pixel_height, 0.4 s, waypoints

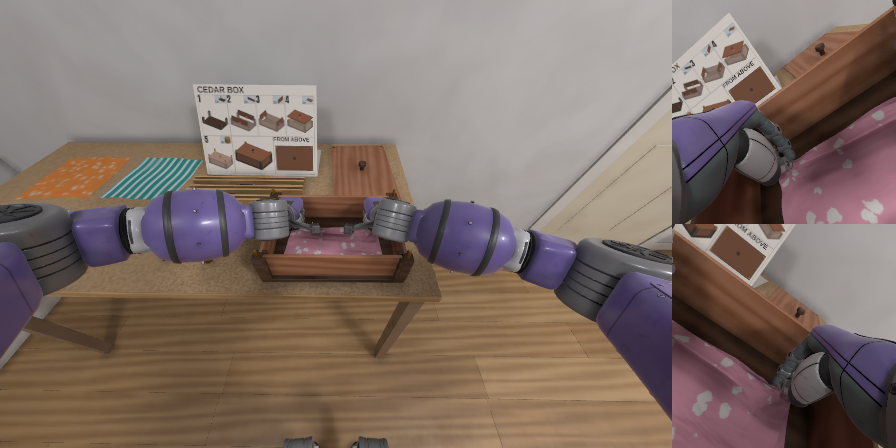R 92 479 411, 0 99 16, 1 -16 99, 0, tips 14 50 120, 22 52 124, 3 56 125, -12 50 121. L -106 479 412, 0 99 16, -1 16 -99, 0, tips 15 -46 121, 23 -55 125, 4 -53 124, -12 -51 122. Base. Head 0 49. Camera 524, 0 75 66, 100 0 0

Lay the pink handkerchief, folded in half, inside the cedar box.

R367226036501500500500t505517491i498486493m501490496r500500500 L298225036501500500500t503480490i497516493m501505498r500500500 B500500500 E501500
